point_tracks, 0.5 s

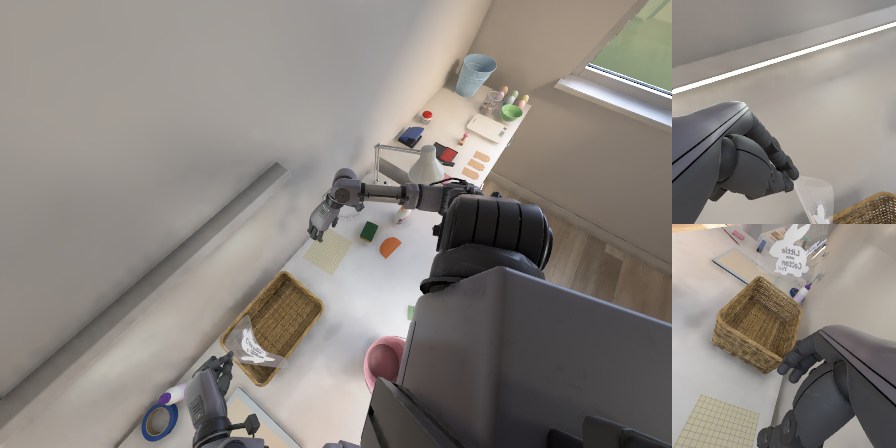R -35 29 841, 0 42 91, -70 65 -30, 60, tips 15 9 125, 24 84 126, 5 84 126, -14 84 122, -35 81 111. L -269 331 558, -1 -12 99, 69 72 10, 0, tips 10 -41 125, 20 -46 124, 5 -44 65, -12 -42 58, -28 -39 53. Base. Camera 1819, 0 -42 -91
0: (324.3, 216.3, 0.732)
1: (333.1, 223.7, 0.853)
2: (317.8, 237.7, 0.829)
3: (0.015, 0.009, 0.125)
4: (0.024, 0.084, 0.126)
5: (0.005, 0.084, 0.126)
6: (-0.014, 0.084, 0.122)
7: (-0.035, 0.081, 0.111)
10: (198.5, 399.5, 0.439)
11: (229.9, 358.5, 0.559)
12: (224.0, 353.2, 0.557)
13: (0.010, -0.041, 0.125)
14: (0.020, -0.046, 0.124)
15: (0.005, -0.044, 0.065)
16: (-0.012, -0.042, 0.058)
17: (-0.028, -0.039, 0.053)
base: (0.000, 0.000, 0.000)

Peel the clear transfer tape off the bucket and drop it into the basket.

4: (0.024, 0.085, 0.126)
5: (0.005, 0.085, 0.126)
6: (-0.014, 0.085, 0.122)
7: (-0.036, 0.085, 0.109)
10: (198.3, 399.4, 0.439)
11: (229.8, 358.4, 0.559)
12: (223.9, 353.1, 0.557)
13: (0.016, -0.053, 0.122)
14: (0.020, -0.039, 0.121)
15: (0.005, -0.044, 0.064)
17: (-0.028, -0.040, 0.052)
